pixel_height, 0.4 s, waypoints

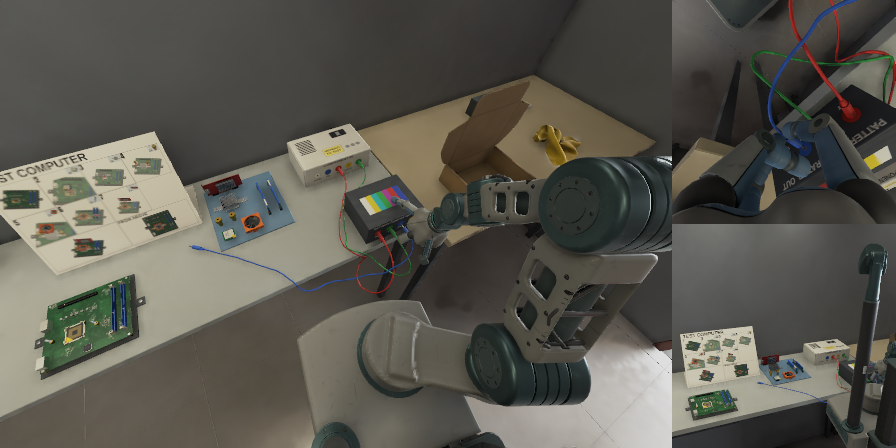R 227 684 423, -16 93 32, -41 -36 84, 74, tips 0 28 121, 10 0 154, 0 121 139, -10 0 155. Base. Camera 731, 0 82 57, 100 0 0

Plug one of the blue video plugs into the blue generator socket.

R408233045500500500500i485500490m500500500r516500490 B500500500
